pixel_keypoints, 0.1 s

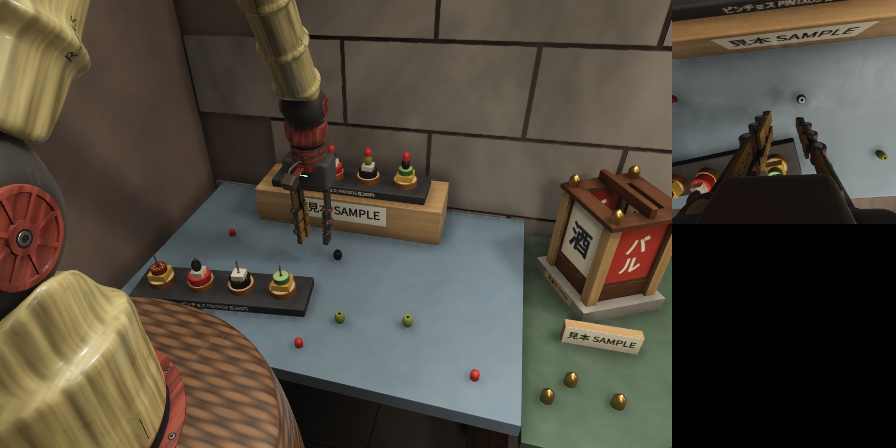R -44 18 1016, 4 81 58, 94 17 -31, 38. Base. Camera 685, -5 -81 -58

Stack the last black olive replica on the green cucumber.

R491444518481512517507520517 B500500500
